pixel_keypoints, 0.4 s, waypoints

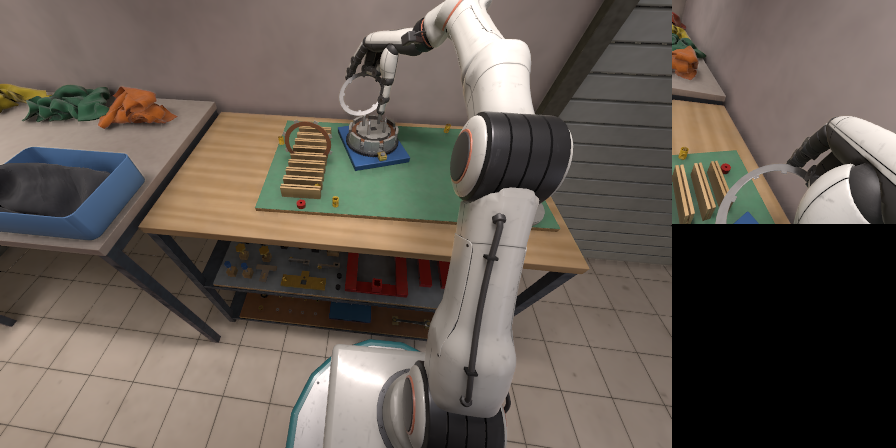R 82 -382 764, -30 52 80, -57 -77 28, 91, tips 21 -10 177, 21 141 178, 9 64 89, -14 61 79, -31 60 72. Base. Head 5 52. Camera 1313, 0 -62 -78

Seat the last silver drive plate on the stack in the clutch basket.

R564253545543328503530299522t500516503i501485503m500500500r499500500l501500500 B500500500
